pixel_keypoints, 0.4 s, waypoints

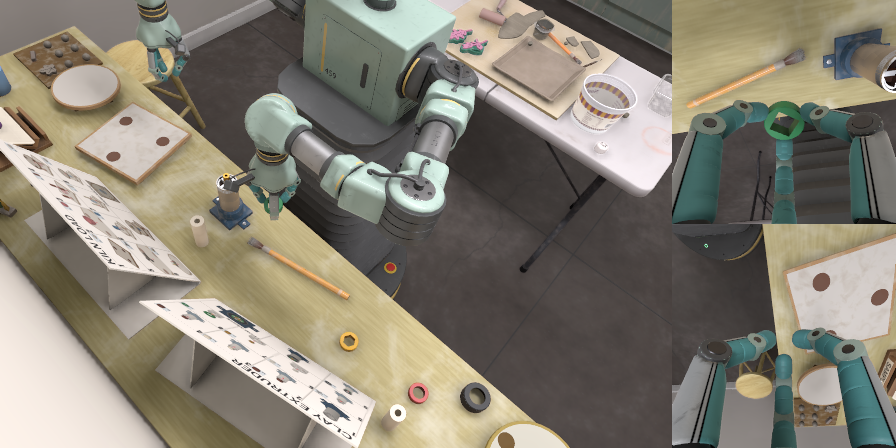R -406 -368 1158, -10 55 83, -97 13 -21, 20, tips 0 -18 146, 16 9 147, -16 9 147. L -131 -45 1009, -10 56 83, -91 -38 15, 35, tips 0 26 146, 22 -13 146, -22 -12 146. Base. Camera 989, 10 -55 -83

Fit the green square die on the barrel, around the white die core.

R322205500342270500321272499t500500500i500499500m501501500 L394362519392415517407427518t500494498i492505497m508504497 B500500500
